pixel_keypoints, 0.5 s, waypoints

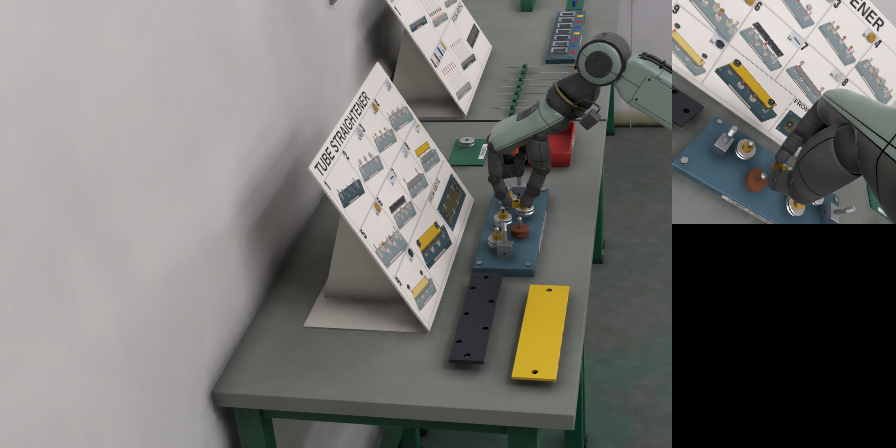R 288 -44 1792, 6 88 48, -97 -7 24, 3, tips 20 40 149, 22 71 150, 8 53 79, -13 50 70. Base. Camera 1749, -11 -88 -46

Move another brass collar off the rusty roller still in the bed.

R664353521669454521659453520t500504499i500496499m500500503r500500502 B500500500
